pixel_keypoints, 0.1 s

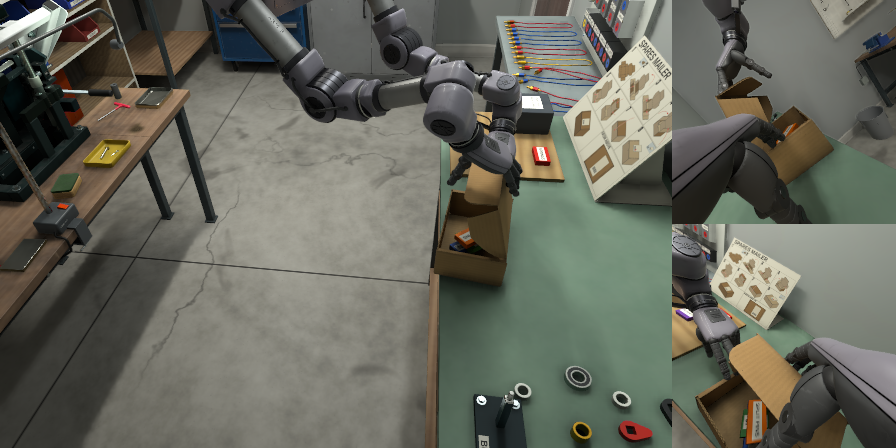R 300 -92 1000, 1 60 80, 100 -4 1, 96, tips 15 -12 123, 26 107 123, 5 106 125, -16 107 122, -40 102 103. L 372 -95 1209, -9 94 32, 34 -27 90, 96, tips 15 12 123, 26 -108 123, 5 -109 125, -11 -40 66, -27 -38 59. Base. Camera 1660, -5 -74 -67

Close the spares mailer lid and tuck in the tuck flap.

R642379517604443518659437515t500500500i500497501m500500500r500500500l500499500 L654373501646436502644451503t500500500i500504501m500505501r500500500l500500499 B500500500
